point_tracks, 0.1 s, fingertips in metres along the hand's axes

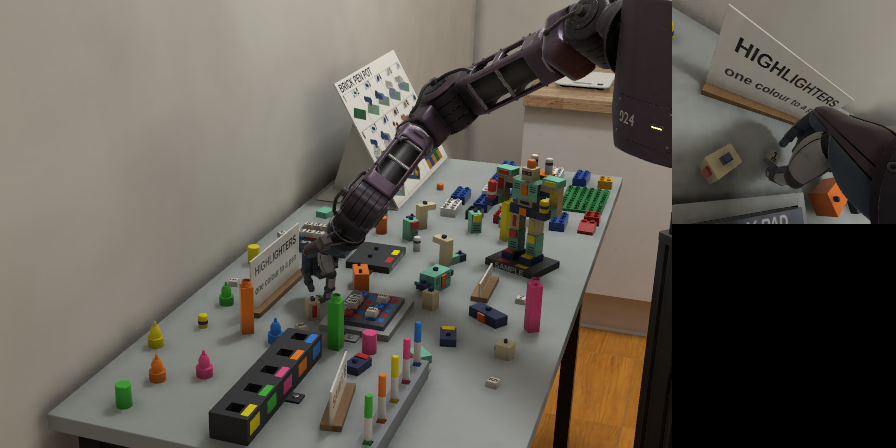R -29 113 1763, -1 94 35, -65 -27 71, 17, tips 13 19 104, 13 59 105, 5 36 62, -8 34 55, -18 33 50. Base. Camera 1519, 1 -94 -35
0: (318.4, 223.2, 1.722)
1: (324.9, 292.2, 1.750)
2: (311.4, 285.4, 1.776)
3 thumb: (0.013, 0.019, 0.104)
4 index: (0.013, 0.059, 0.105)
5 middle: (0.005, 0.036, 0.062)
6 ring: (-0.008, 0.034, 0.055)
7 little: (-0.018, 0.033, 0.050)
base: (0.000, 0.000, 0.000)

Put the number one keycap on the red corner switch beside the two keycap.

0: (318.1, 228.4, 1.725)
1: (324.6, 297.2, 1.754)
2: (311.1, 290.3, 1.780)
6 ring: (-0.009, 0.034, 0.055)
7 little: (-0.018, 0.033, 0.049)
